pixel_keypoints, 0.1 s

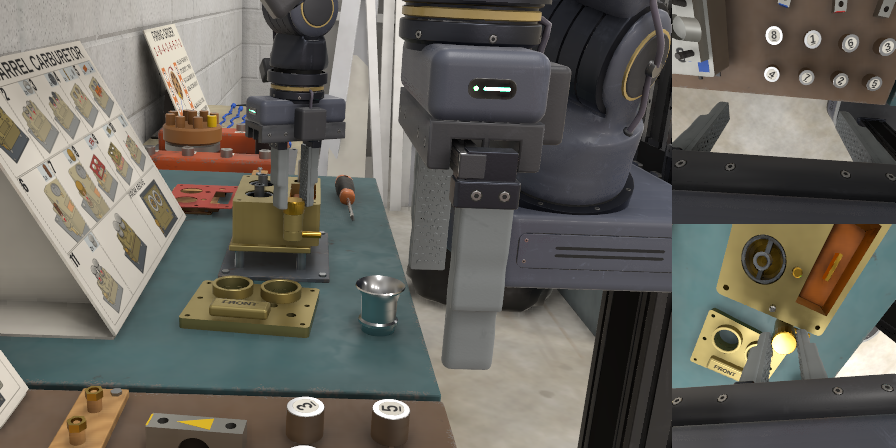R -52 -33 909, -5 95 29, 86 -11 50, 25. L 55 32 377, -4 95 30, -3 -30 95, 110. Base. Camera 1128, 5 -95 -30

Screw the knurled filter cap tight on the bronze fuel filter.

R460311499443458510473459489 L630231500 B500500500
